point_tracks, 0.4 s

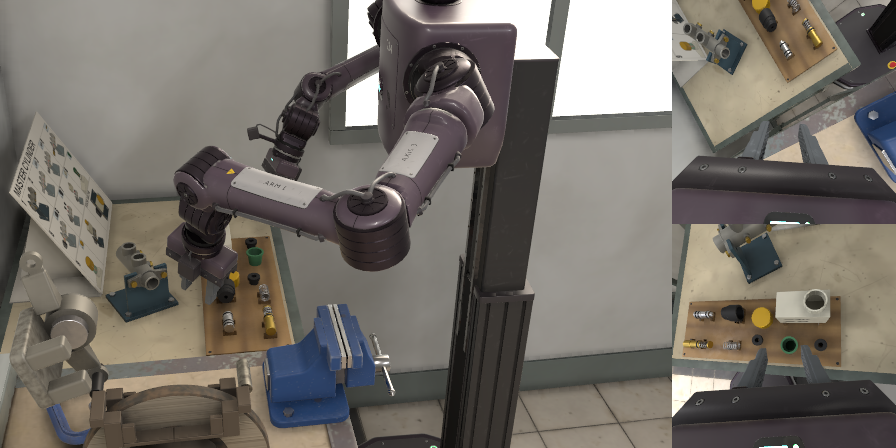R -164 -40 1939, -42 88 21, -29 -35 89, 45. L -235 112 1496, -17 65 74, 85 48 -22, 40. Base. Camera 1880, 2 -87 -49
0: (283.5, 156.6, 1.914)
1: (264.5, 210.0, 1.910)
2: (258.3, 200.1, 1.969)
10: (201.8, 243.8, 1.407)
11: (212.0, 296.7, 1.489)
12: (183.7, 279.5, 1.502)
base: (0.000, 0.000, 0.000)

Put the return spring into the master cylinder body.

0: (279.3, 164.9, 1.943)
1: (260.2, 216.3, 1.964)
2: (261.4, 203.6, 2.022)
10: (218.7, 240.6, 1.505)
11: (232.1, 287.6, 1.592)
12: (201.6, 277.7, 1.598)
